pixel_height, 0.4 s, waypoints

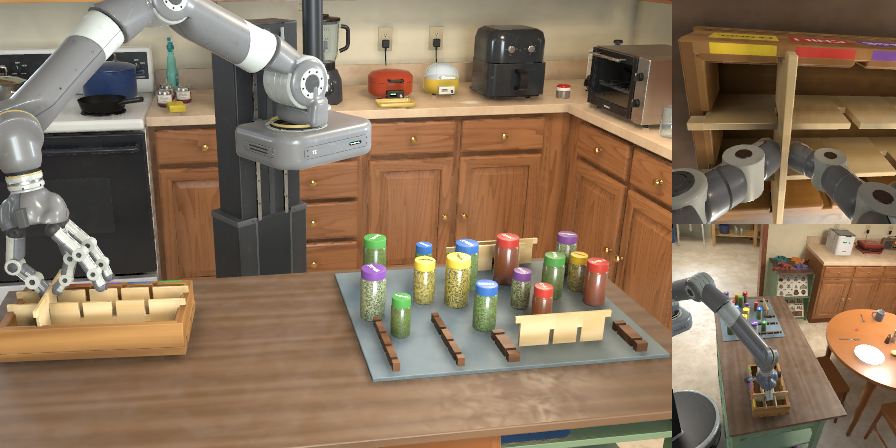R -511 564 1212, 14 98 -12, 99 -13 10, 0, tips 0 -13 175, 30 94 176, 0 10 178, -30 94 176. Base. Camera 660, 0 35 94, 100 0 0

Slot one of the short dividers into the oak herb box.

R050293078500499494500t500520491i500500500m500469482r500500500 B500500500
